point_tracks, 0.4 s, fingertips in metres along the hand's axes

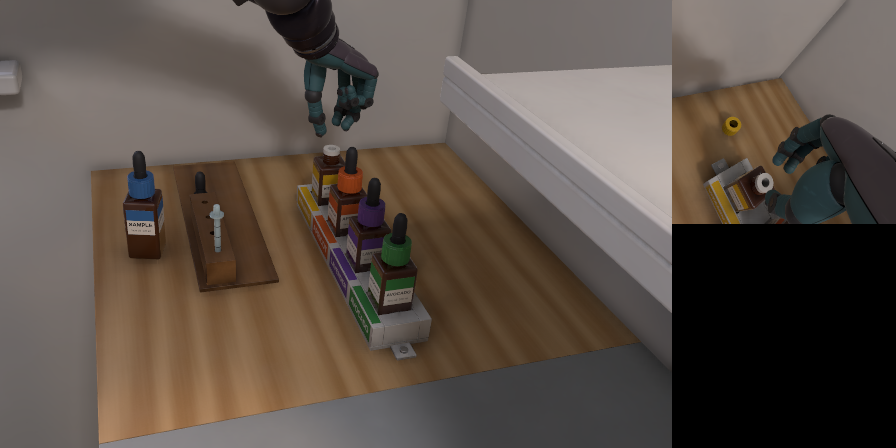R -6 -138 936, -6 85 53, 68 -35 65, 25, tips 15 27 124, 24 67 125, 6 67 125, -10 40 65, -21 39 59. Base. Camera 534, 7 -84 -53
0: (336.2, 34.2, 0.873)
1: (319.0, 125.8, 0.922)
2: (341.7, 117.2, 0.951)
3 thumb: (0.015, 0.027, 0.124)
4 index: (0.024, 0.067, 0.125)
5 middle: (0.006, 0.067, 0.125)
6 ring: (-0.010, 0.040, 0.065)
7 little: (-0.021, 0.039, 0.059)
base: (0.000, 0.000, 0.000)

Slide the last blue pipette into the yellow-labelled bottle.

0: (297.9, 32.5, 0.814)
1: (281.0, 130.1, 0.864)
2: (307.8, 121.3, 0.892)
4 index: (0.024, 0.067, 0.126)
6 ring: (-0.010, 0.041, 0.066)
7 little: (-0.021, 0.039, 0.060)
